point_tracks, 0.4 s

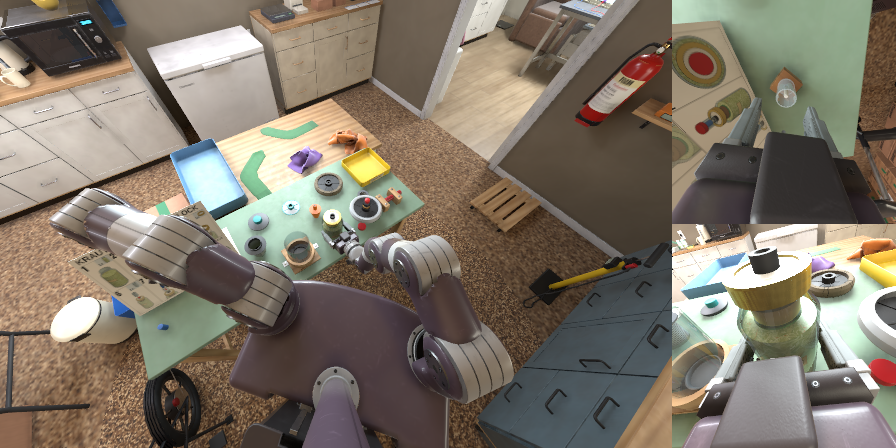R -10 20 974, -54 -57 62, 83 -48 28, 90. L -484 211 824, 0 50 87, 15 86 -49, 62. Base. Camera 938, 0 -50 -87
0: (348.6, 244.9, 0.900)
1: (322.0, 233.9, 0.959)
2: (342.9, 221.5, 0.990)
10: (184.5, 270.1, 0.720)
11: (201.8, 291.6, 0.804)
12: (205.0, 269.8, 0.844)
base: (0.000, 0.000, 0.000)

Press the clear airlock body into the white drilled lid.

0: (348.6, 244.9, 0.900)
1: (323.0, 233.3, 0.960)
2: (342.0, 222.1, 0.988)
10: (184.8, 271.1, 0.724)
11: (201.8, 292.5, 0.808)
12: (204.8, 270.7, 0.848)
